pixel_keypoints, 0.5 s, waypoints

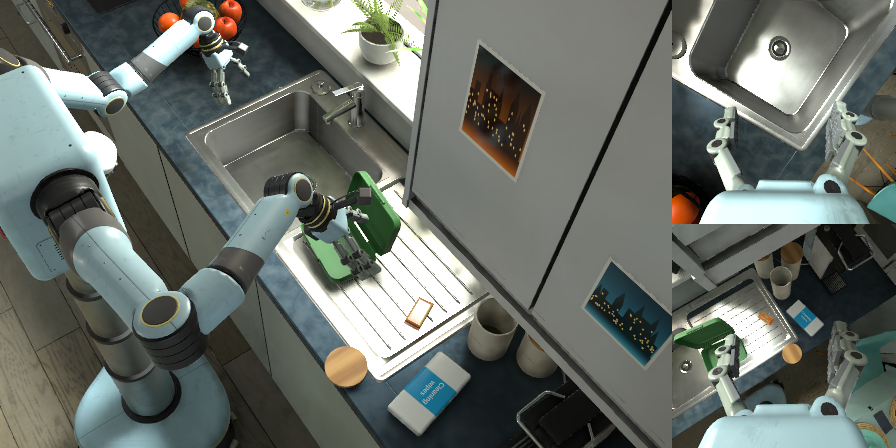R 63 44 1388, 63 42 65, 8 80 -60, 104. L -285 -382 2049, 33 69 65, -42 72 -55, 104. Camera 1620, 0 -59 -81

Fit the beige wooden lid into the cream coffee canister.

R508580579543575570543655579 L382247500
